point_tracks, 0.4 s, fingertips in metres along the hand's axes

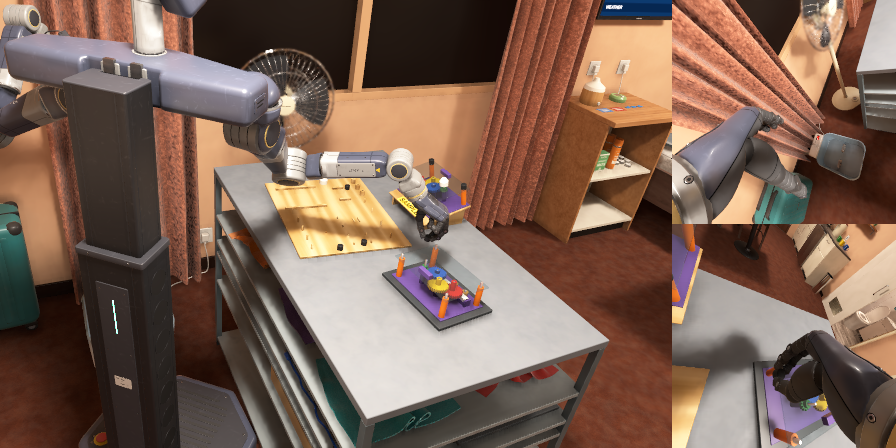R 256 30 1580, -10 85 52, 99 12 0, 9, tips 15 32 124, 24 56 125, 6 57 125, -10 42 56, -22 41 51. L -790 -409 1682, -10 85 51, -28 47 -84, 96, tips 15 12 123, 21 -106 124, 4 -106 125, -13 -107 122, -28 -104 102. Base. Camera 924, 10 -85 -52
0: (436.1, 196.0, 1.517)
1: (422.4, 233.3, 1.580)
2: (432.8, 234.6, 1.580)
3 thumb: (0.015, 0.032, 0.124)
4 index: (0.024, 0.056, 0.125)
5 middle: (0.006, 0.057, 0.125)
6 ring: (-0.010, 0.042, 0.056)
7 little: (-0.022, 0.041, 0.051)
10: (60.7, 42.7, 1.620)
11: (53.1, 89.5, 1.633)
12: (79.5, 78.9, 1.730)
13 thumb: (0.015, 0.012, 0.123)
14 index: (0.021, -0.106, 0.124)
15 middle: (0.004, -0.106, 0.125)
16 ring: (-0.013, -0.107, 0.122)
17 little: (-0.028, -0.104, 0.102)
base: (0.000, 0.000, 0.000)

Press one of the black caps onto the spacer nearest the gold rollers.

0: (464.6, 207.9, 1.440)
1: (450.8, 246.9, 1.502)
2: (458.4, 247.8, 1.502)
3 thumb: (0.016, 0.050, 0.118)
4 index: (0.021, 0.046, 0.121)
5 middle: (0.006, 0.049, 0.121)
6 ring: (-0.011, 0.043, 0.055)
